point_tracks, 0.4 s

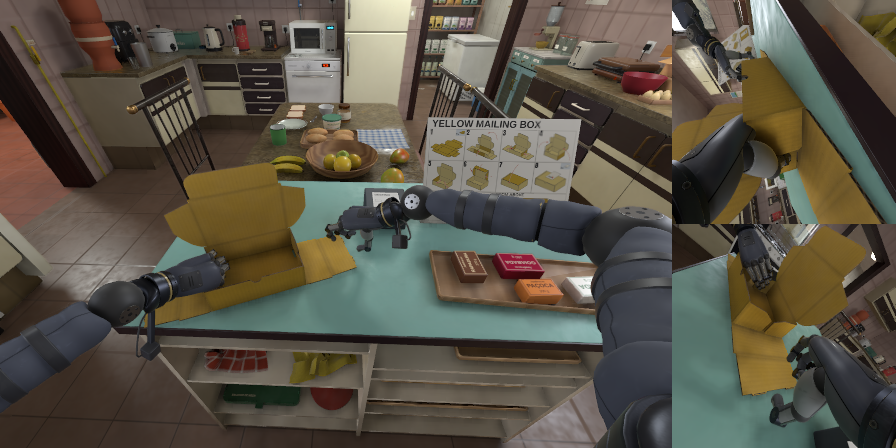R 25 54 713, -23 64 73, -94 -35 1, 36, tips 15 12 112, 15 82 112, 6 44 74, -10 40 66, -21 39 59. L -294 115 665, -21 -6 98, -97 17 -19, 0, tips 12 -43 122, 16 -55 125, 4 -54 125, -12 -53 121, -28 -51 109. Base. Head -19 40. Camera 534, 0 -77 -64
0: (358.6, 213.0, 0.625)
1: (355.1, 247.9, 0.712)
2: (334.8, 240.3, 0.713)
3: (0.015, 0.012, 0.112)
4: (0.015, 0.082, 0.112)
5: (0.006, 0.044, 0.074)
6: (-0.010, 0.040, 0.066)
7: (-0.021, 0.039, 0.059)
10: (198.6, 285.0, 0.547)
11: (207.9, 272.0, 0.663)
12: (216.7, 270.3, 0.667)
13: (0.012, -0.043, 0.122)
14: (0.016, -0.055, 0.125)
15: (0.004, -0.054, 0.125)
16: (-0.012, -0.053, 0.121)
17: (-0.028, -0.051, 0.109)
base: (0.000, 0.000, 0.000)
head: (-0.326, 0.696)

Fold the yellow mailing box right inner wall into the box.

0: (356.1, 214.8, 0.634)
1: (353.3, 248.1, 0.724)
2: (333.2, 240.7, 0.725)
3: (0.015, 0.011, 0.112)
7: (-0.021, 0.039, 0.060)
10: (199.5, 290.5, 0.559)
11: (208.5, 275.7, 0.674)
12: (217.1, 274.0, 0.678)
13: (0.018, -0.068, 0.109)
14: (0.019, -0.038, 0.118)
15: (0.005, -0.047, 0.121)
16: (-0.012, -0.052, 0.120)
